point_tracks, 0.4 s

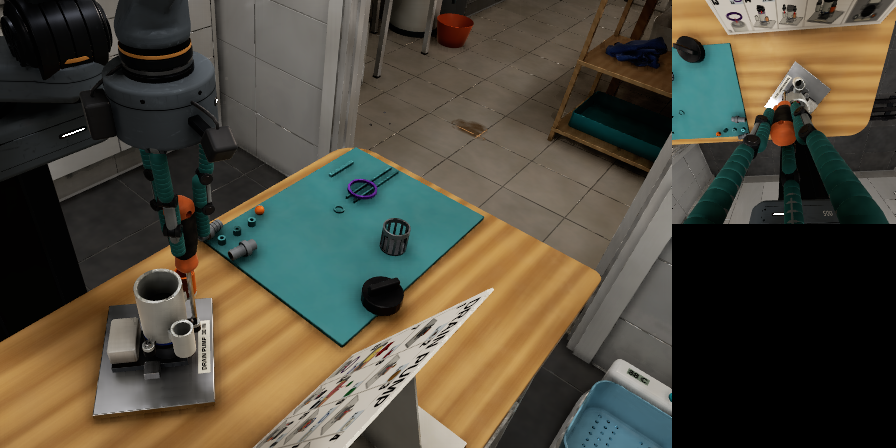R -176 7 641, -7 76 65, -3 65 -76, 31. Base. Camera 672, 8 -75 -65
0: (168.4, 139.5, 0.563)
1: (186.8, 215.2, 0.660)
2: (176.0, 244.2, 0.621)
base: (0.000, 0.000, 0.000)

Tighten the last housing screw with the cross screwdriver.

0: (171.0, 141.7, 0.564)
1: (192.3, 221.9, 0.655)
2: (170.3, 240.3, 0.628)
